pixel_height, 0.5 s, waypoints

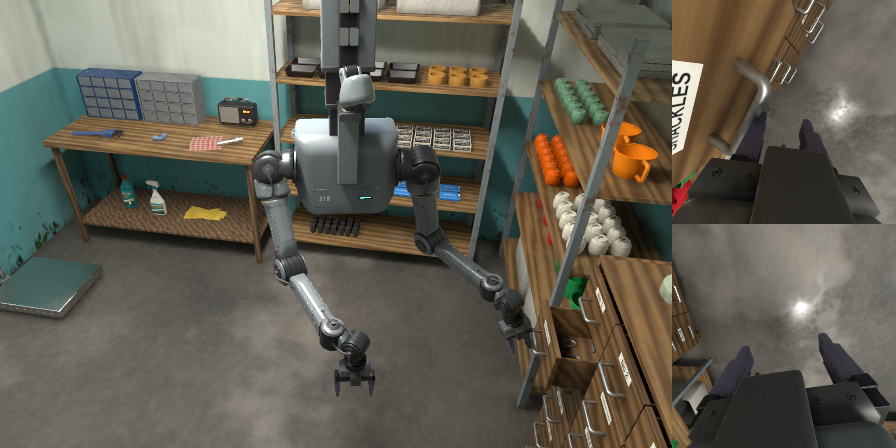R 57 1339 1027, 0 100 0, -100 0 -4, 94. L 643 1351 1221, 32 94 -6, -94 31 -17, 48. Base. Camera 1382, 0 56 83, 100 0 0

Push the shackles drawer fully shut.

R353389043 L547349034500500499501 B500500500
